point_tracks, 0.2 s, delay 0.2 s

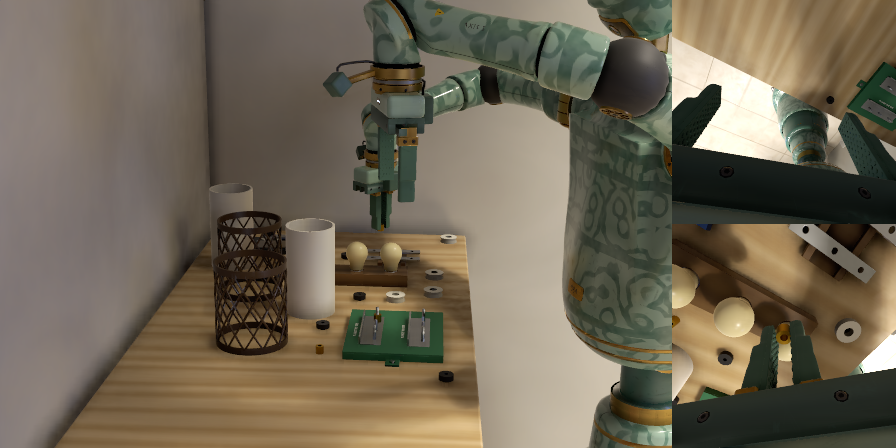R 92 -3 2079, 0 96 29, 78 -18 59, 13. L 78 -56 1322, 0 96 28, -16 -27 95, 110. Base. Camera 1593, 0 -96 -28
0: (380.1, 164.8, 2.045)
1: (373.5, 222.9, 2.070)
2: (385.6, 220.1, 2.089)
10: (396.1, 89.1, 1.289)
11: (384.4, 169.3, 1.384)
12: (406.1, 192.4, 1.261)
base: (0.000, 0.000, 0.000)

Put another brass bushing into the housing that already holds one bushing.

0: (369.3, 179.6, 1.927)
1: (365.4, 241.3, 1.949)
2: (372.7, 237.7, 1.971)
10: (396.6, 89.1, 1.289)
11: (384.7, 169.3, 1.384)
12: (406.4, 192.5, 1.261)
